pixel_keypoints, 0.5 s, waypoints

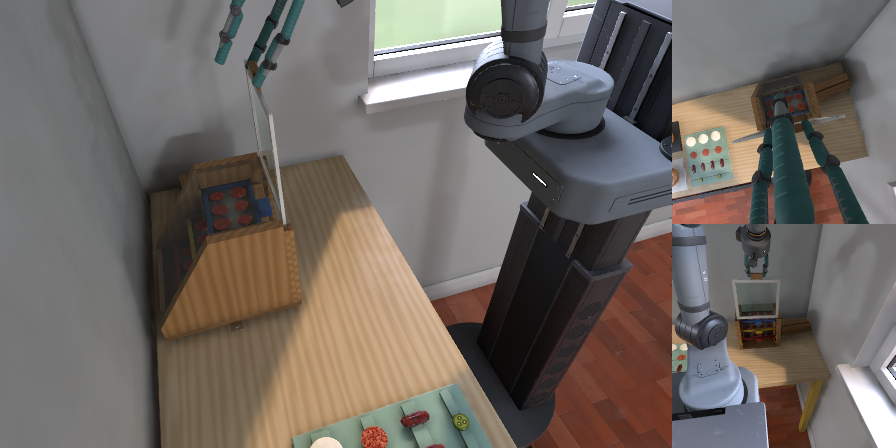R -142 -248 719, -50 75 44, -67 -65 35, 59. Base. Camera 768, -2 -73 -68

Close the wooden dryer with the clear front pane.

R439155529419279524394247521 B500500500
